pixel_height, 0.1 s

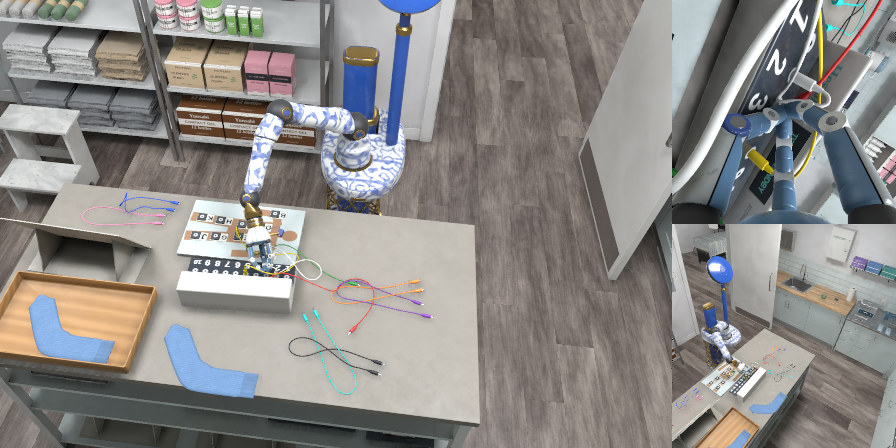R -224 1726 1251, 22 57 -79, -4 -81 -59, 1, tips 0 -5 147, 10 3 148, -9 5 148. Base. Camera 1796, 1 76 65, 100 -1 0

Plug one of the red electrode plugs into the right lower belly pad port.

R264268071500500500499t500496500i499502498m499501499 B500500500
